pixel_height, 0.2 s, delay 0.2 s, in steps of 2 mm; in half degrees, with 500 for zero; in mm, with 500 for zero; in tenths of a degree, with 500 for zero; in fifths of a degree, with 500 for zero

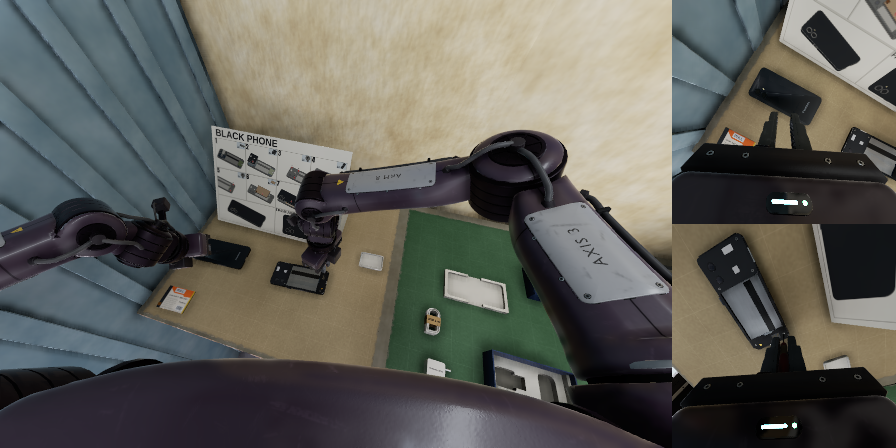R -32 605 296, 0 100 0, 53 0 85, 10. L -347 540 307, -8 89 45, 99 0 17, 17. Base. Head 5 54. Camera 1511, 0 81 59, 100 0 0

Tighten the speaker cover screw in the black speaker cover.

R324266449501602500490 L200249485 B500500500 E501500
